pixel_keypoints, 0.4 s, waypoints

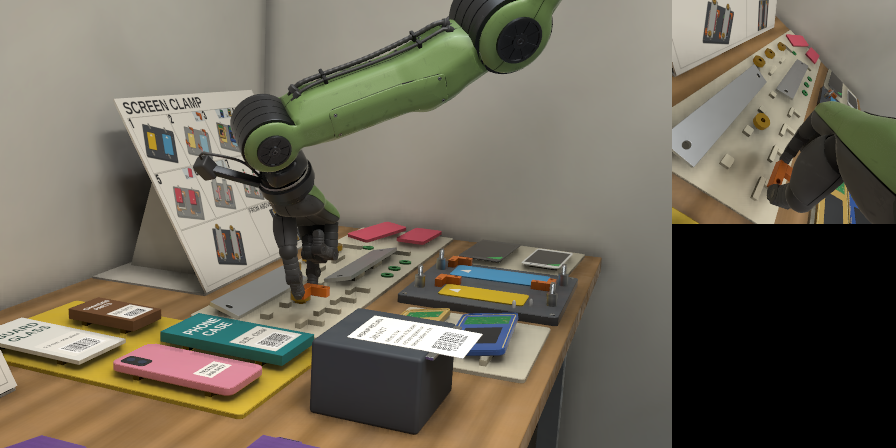R -38 74 1056, 7 98 16, 37 -18 91, 16, tips 15 25 124, 15 67 126, 6 45 63, -10 42 56. Base. Camera 345, 4 -98 -20

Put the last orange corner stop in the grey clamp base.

R503430553510566566509560553t501515496i502485496m500500500r500500500 B500500500
